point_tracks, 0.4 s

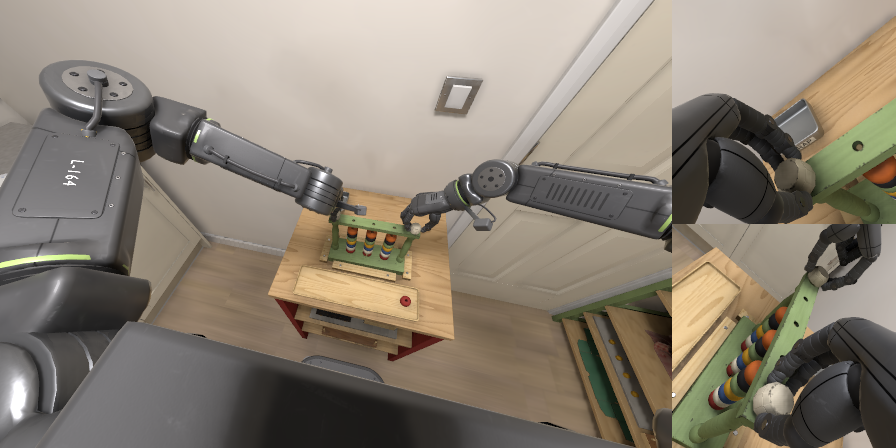R 202 8 563, 2 59 81, -96 -23 18, 21, tips 14 22 104, 20 56 106, 5 56 105, -9 36 47, -18 35 42. L -2 -29 591, 1 59 81, -15 80 -58, 21, tips 12 -21 104, 20 -55 106, 6 -55 105, -9 -36 47, -18 -35 42. Base. Head 12 54. Camera 1470, 0 -59 -81
0: (431.0, 193.0, 0.466)
1: (423.6, 228.1, 0.559)
2: (406.9, 224.4, 0.567)
3: (0.014, 0.022, 0.104)
4: (0.020, 0.056, 0.106)
5: (0.005, 0.056, 0.105)
6: (-0.009, 0.036, 0.047)
7: (-0.018, 0.035, 0.042)
10: (333.9, 177.9, 0.494)
11: (333.1, 218.2, 0.579)
12: (335.5, 206.2, 0.603)
13: (0.012, -0.021, 0.104)
14: (0.020, -0.055, 0.106)
15: (0.006, -0.055, 0.105)
16: (-0.009, -0.036, 0.047)
17: (-0.018, -0.035, 0.042)
base: (0.000, 0.000, 0.000)
head: (0.210, 0.944)

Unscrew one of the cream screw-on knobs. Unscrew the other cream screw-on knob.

0: (430.9, 193.6, 0.466)
1: (418.2, 224.1, 0.568)
2: (411.1, 229.3, 0.559)
3: (0.013, 0.036, 0.100)
4: (0.019, 0.047, 0.103)
5: (0.005, 0.050, 0.103)
7: (-0.018, 0.034, 0.043)
10: (334.6, 177.9, 0.494)
11: (338.0, 214.9, 0.586)
12: (331.1, 209.3, 0.596)
13: (0.016, -0.037, 0.100)
14: (0.019, -0.046, 0.103)
15: (0.005, -0.049, 0.103)
17: (-0.018, -0.035, 0.043)
